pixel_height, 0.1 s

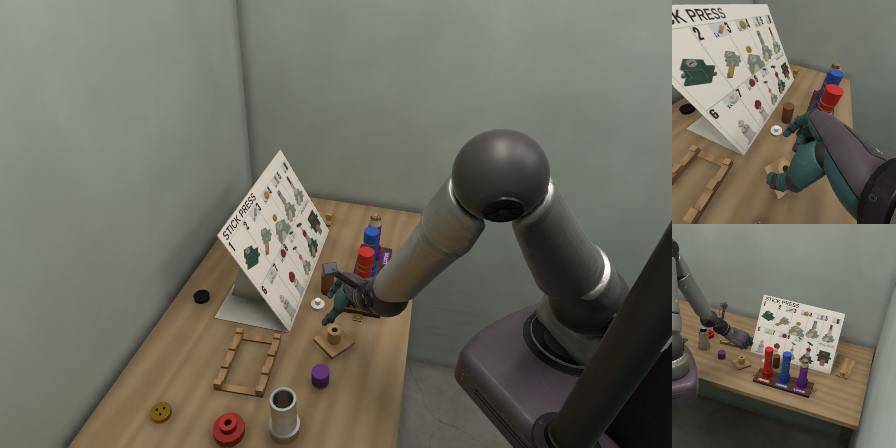R 11 715 681, -49 87 8, 14 -1 99, 42, tips 15 7 124, 15 86 126, 6 43 74, -10 40 66, -22 39 59. Base. Camera 834, 2 58 81, 100 -4 0

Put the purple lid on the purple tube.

R328336091500498506501t500500500i500500500m500500500r500500500l500500500
